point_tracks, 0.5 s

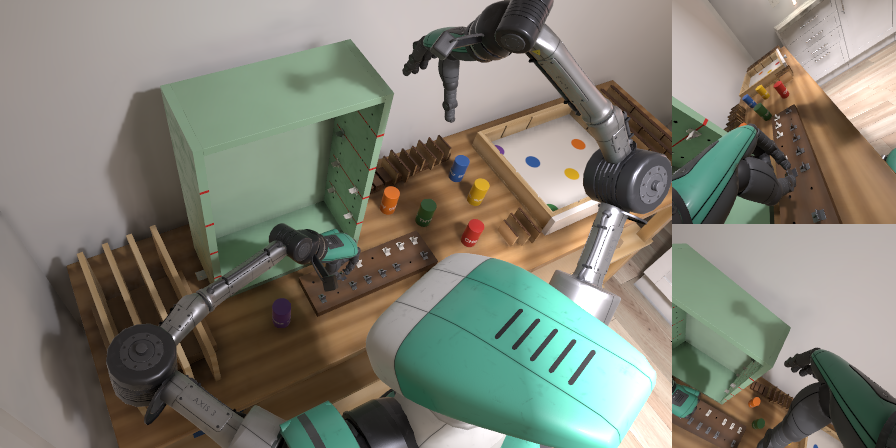R 150 -214 866, -10 57 81, -46 -75 47, 96, tips 15 -12 123, 21 106 124, 4 106 125, -13 107 122, -28 104 102. L 14 105 1172, 2 57 82, -82 48 -32, 1, tips 15 -35 124, 16 -58 126, 6 -44 69, -10 -41 61, -21 -40 55. Base. Camera 1126, 10 -57 -81
0: (448.9, 24.6, 0.769)
1: (448.9, 113.5, 0.839)
2: (409.5, 67.6, 0.894)
3: (0.015, -0.012, 0.123)
4: (0.021, 0.106, 0.124)
5: (0.004, 0.106, 0.125)
6: (-0.013, 0.107, 0.122)
7: (-0.028, 0.104, 0.102)
10: (341.2, 241.3, 1.073)
11: (337.6, 274.0, 1.168)
12: (345.7, 269.0, 1.175)
13: (0.015, -0.035, 0.124)
14: (0.016, -0.058, 0.126)
15: (0.006, -0.044, 0.069)
16: (-0.010, -0.041, 0.061)
17: (-0.021, -0.040, 0.055)
base: (0.000, 0.000, 0.000)

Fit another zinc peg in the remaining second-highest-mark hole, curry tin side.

0: (448.7, 24.5, 0.768)
1: (448.7, 113.4, 0.839)
2: (409.4, 67.4, 0.893)
10: (329.0, 221.6, 1.049)
11: (342.2, 256.8, 1.140)
12: (348.0, 249.7, 1.146)
13: (0.016, -0.040, 0.123)
14: (0.016, -0.054, 0.124)
15: (0.006, -0.043, 0.069)
16: (-0.010, -0.042, 0.061)
17: (-0.022, -0.040, 0.056)
